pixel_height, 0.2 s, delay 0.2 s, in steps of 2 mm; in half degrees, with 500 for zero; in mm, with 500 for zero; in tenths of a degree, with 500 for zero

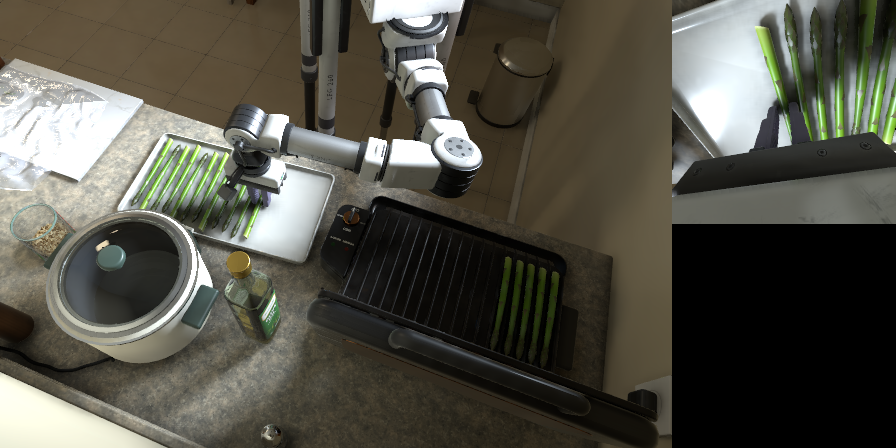R -135 827 527, 0 100 -1, -96 0 29, 16. Base. Camera 1756, 3 87 49, 100 -3 0

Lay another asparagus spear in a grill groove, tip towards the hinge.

R260198465500500500494 B500500500
